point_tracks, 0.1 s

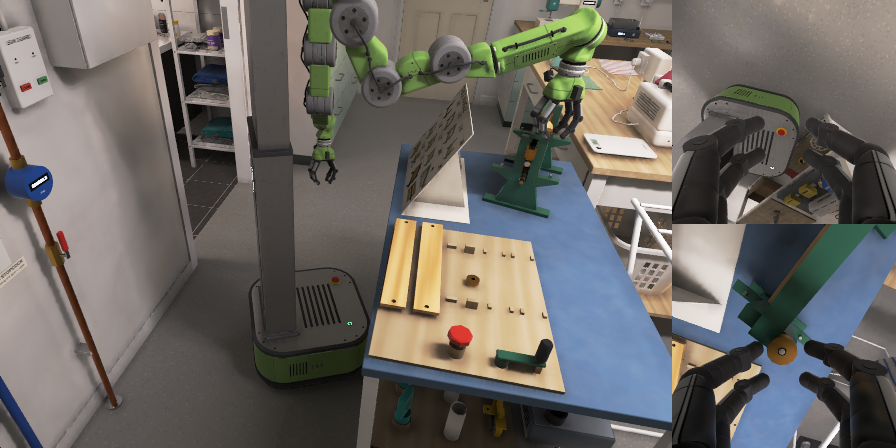R 564 -241 1205, -4 82 57, 98 -9 19, 40, tips 18 -28 147, 18 28 146, -18 24 146, -18 -24 146. L -58 -190 1993, -4 92 38, 91 -12 40, 40, tips 18 28 147, 18 -27 147, -18 -27 147, -18 27 147. Base. Camera 1574, 3 -82 -56
0: (565.0, 85.3, 1.137)
1: (540.2, 131.5, 1.199)
2: (560.4, 130.3, 1.211)
3: (0.018, -0.028, 0.147)
4: (0.018, 0.028, 0.146)
5: (-0.018, 0.024, 0.146)
6: (-0.018, -0.024, 0.146)
10: (322.5, 151.8, 1.947)
11: (327.8, 178.4, 2.005)
12: (315.2, 179.6, 1.981)
13: (0.018, 0.028, 0.147)
14: (0.018, -0.027, 0.147)
15: (-0.018, -0.027, 0.147)
16: (-0.018, 0.027, 0.147)
base: (0.000, 0.000, 0.000)

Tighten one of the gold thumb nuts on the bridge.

0: (567.6, 84.9, 1.140)
1: (547.5, 133.1, 1.192)
2: (558.3, 127.6, 1.225)
3: (0.018, -0.027, 0.147)
4: (0.018, 0.027, 0.146)
5: (-0.018, 0.027, 0.147)
6: (-0.018, -0.027, 0.147)
10: (322.5, 151.8, 1.947)
11: (327.9, 178.5, 2.005)
12: (315.2, 179.6, 1.981)
13: (0.018, 0.029, 0.147)
14: (0.018, -0.028, 0.147)
15: (-0.018, -0.028, 0.147)
16: (-0.018, 0.028, 0.147)
